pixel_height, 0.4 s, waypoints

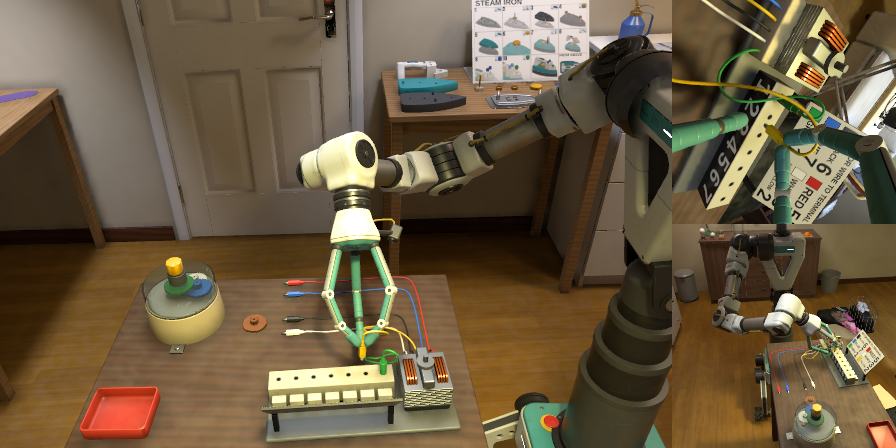R 15 617 597, 4 71 -71, 3 -71 -70, 28, tips 0 -47 200, 7 2 196, -7 2 196. Camera 719, -2 56 83, 100 4 0

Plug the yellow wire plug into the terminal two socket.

R362343098499500498485i492499497m509499497
